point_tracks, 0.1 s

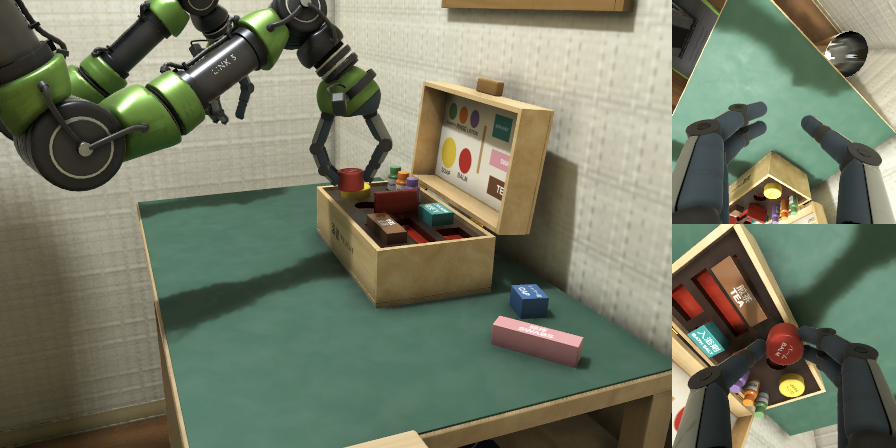R 22 -76 919, 4 94 34, -99 1 10, 32, tips 0 -25 145, 12 23 146, -12 24 147. L -206 -215 1197, 0 94 34, 58 -28 77, 36, tips 0 27 145, 12 -26 146, -12 -26 146. Base. Camera 397, 0 -94 -34
0: (347.3, 89.8, 0.879)
1: (367.3, 171.3, 0.916)
2: (332.7, 171.8, 0.922)
3: (0.000, -0.025, 0.145)
4: (0.012, 0.023, 0.146)
5: (-0.012, 0.024, 0.147)
10: (224.8, 47.9, 1.155)
11: (238.9, 110.1, 1.218)
12: (218.2, 114.3, 1.175)
13: (0.000, 0.027, 0.145)
14: (0.012, -0.026, 0.146)
15: (-0.012, -0.026, 0.146)
base: (0.000, 0.000, 0.000)

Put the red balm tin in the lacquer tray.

0: (349.5, 87.7, 0.912)
1: (363.8, 166.4, 0.951)
2: (340.0, 167.0, 0.953)
3: (0.000, -0.017, 0.143)
4: (0.012, 0.018, 0.145)
5: (-0.012, 0.016, 0.145)
13: (0.000, 0.028, 0.145)
